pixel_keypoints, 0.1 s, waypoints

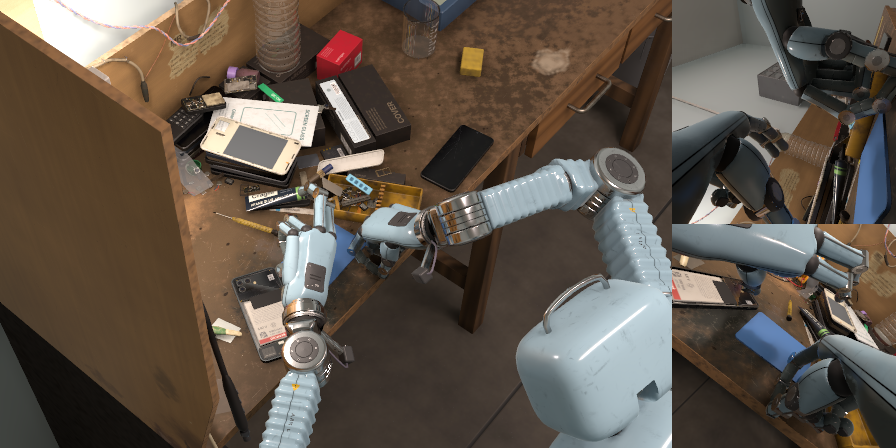R 73 70 1683, 13 69 71, -78 -37 51, 0, tips 22 81 126, 24 93 125, 5 62 78, -10 58 73, -21 58 67. L -63 15 1634, -48 -18 86, -32 95 2, 108, tips 14 -29 126, 25 -155 128, 6 -155 127, -9 -63 72, -21 -61 62. Camera 2145, 0 -61 -79

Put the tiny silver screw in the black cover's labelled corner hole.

R529482503546564500534555502t501501500i500498500m500500502r500500501l501500500 L495535499447570500472456499t499501500r500500500l501500500
